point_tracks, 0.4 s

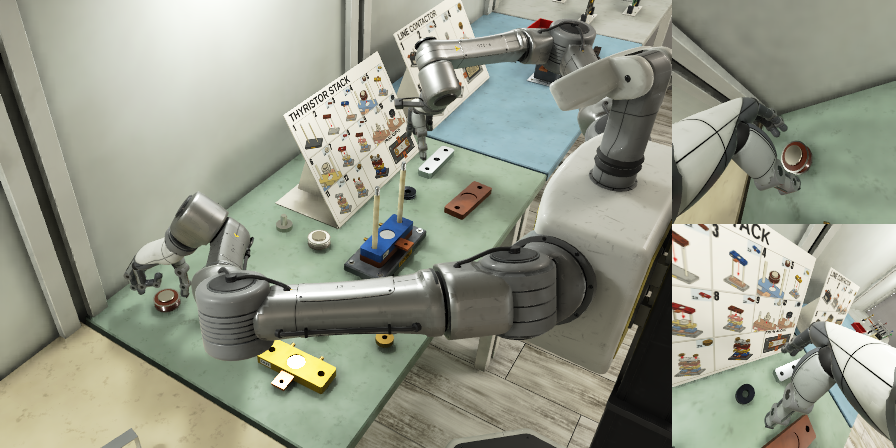R 196 -200 1602, 0 79 62, -8 -62 78, 98, tips 9 -7 134, 25 104 137, 7 109 135, -11 43 71. L -353 130 1348, 0 79 61, 99 8 -11, 75, tips 11 -6 134, 25 -98 136, 7 -97 136, -11 -44 71. Base. Camera 987, 0 -79 -62
0: (419.3, 96.5, 1.528)
1: (419.6, 153.9, 1.556)
2: (411.3, 128.8, 1.648)
3: (0.009, -0.007, 0.134)
4: (0.025, 0.104, 0.137)
5: (0.007, 0.109, 0.135)
6: (-0.011, 0.043, 0.071)
10: (153.1, 241.3, 1.275)
11: (185.3, 288.6, 1.343)
12: (140.9, 284.2, 1.353)
13: (0.011, -0.006, 0.134)
14: (0.025, -0.098, 0.136)
15: (0.007, -0.097, 0.136)
16: (-0.011, -0.044, 0.071)
base: (0.000, 0.000, 0.000)

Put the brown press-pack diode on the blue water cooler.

0: (419.2, 96.5, 1.528)
1: (419.5, 153.9, 1.556)
2: (411.2, 128.7, 1.649)
3: (0.009, -0.008, 0.133)
4: (0.026, 0.109, 0.135)
5: (0.007, 0.110, 0.135)
10: (156.0, 252.5, 1.293)
11: (185.2, 298.3, 1.362)
12: (146.2, 294.4, 1.371)
13: (0.013, -0.012, 0.134)
14: (0.025, -0.094, 0.136)
15: (0.007, -0.089, 0.136)
